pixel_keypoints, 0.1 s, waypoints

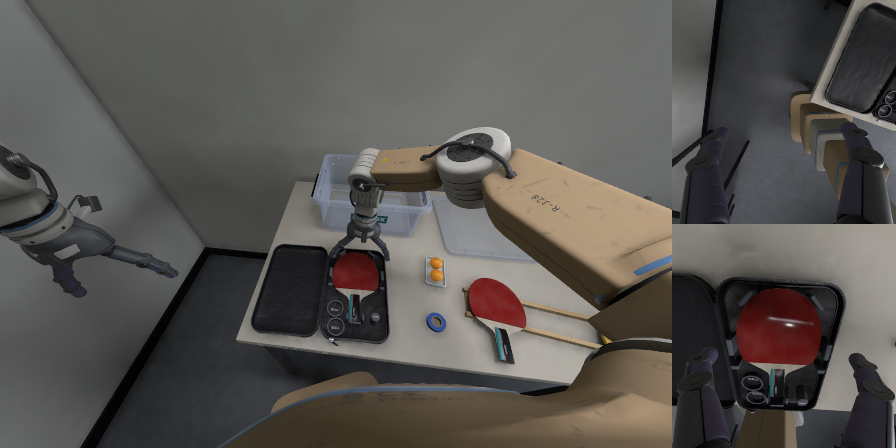R 75 101 692, -1 76 65, 100 6 -4, 126, tips 0 -84 141, 0 83 141. L -383 105 407, 0 67 74, 97 -19 18, 126, tips 0 75 146, 0 -74 147. Base. Head -15 48. Camera 1456, 0 -67 -74

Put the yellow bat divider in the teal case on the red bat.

R552499469522543470570543482t500499499i500501499 L231524500333570499243599500 B500501500 E504499
